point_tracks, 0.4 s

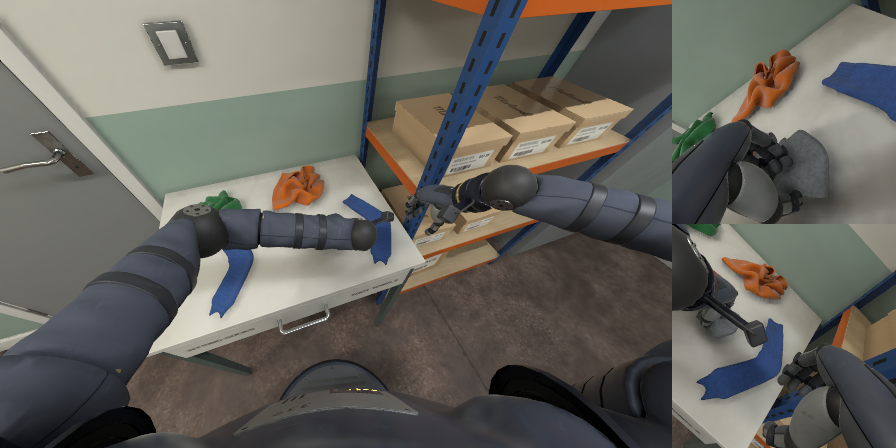R 214 -4 568, 0 62 79, -50 -68 53, 44, tips 15 17 124, 21 76 125, 4 76 125, -13 77 122, -27 79 109. L 0 42 707, -7 53 85, 52 74 -42, 28, tips 15 -25 125, 21 -68 126, 4 -68 125, -12 -65 122, -28 -68 109. Base. Head -5 52. Camera 1408, 0 -62 -79
0: (436.0, 186.1, 0.474)
1: (428.2, 230.2, 0.551)
2: (410.6, 213.0, 0.585)
3: (0.015, 0.017, 0.124)
4: (0.021, 0.076, 0.125)
5: (0.004, 0.076, 0.125)
6: (-0.013, 0.077, 0.122)
7: (-0.027, 0.079, 0.109)
10: (337.9, 215.2, 0.606)
11: (339.0, 242.3, 0.697)
12: (331.0, 230.6, 0.717)
13: (0.015, -0.025, 0.125)
14: (0.021, -0.068, 0.126)
15: (0.004, -0.068, 0.125)
16: (-0.012, -0.065, 0.122)
17: (-0.028, -0.068, 0.109)
base: (0.000, 0.000, 0.000)
head: (-0.088, 0.907)

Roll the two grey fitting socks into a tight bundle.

0: (436.0, 186.0, 0.475)
1: (428.2, 230.1, 0.552)
2: (410.6, 212.9, 0.586)
5: (0.004, 0.077, 0.125)
7: (-0.027, 0.078, 0.110)
10: (338.6, 215.3, 0.610)
11: (338.9, 241.3, 0.702)
12: (333.7, 233.9, 0.716)
13: (0.015, -0.034, 0.124)
14: (0.021, -0.057, 0.125)
15: (0.004, -0.062, 0.125)
16: (-0.012, -0.057, 0.122)
17: (-0.027, -0.058, 0.109)
head: (-0.086, 0.907)
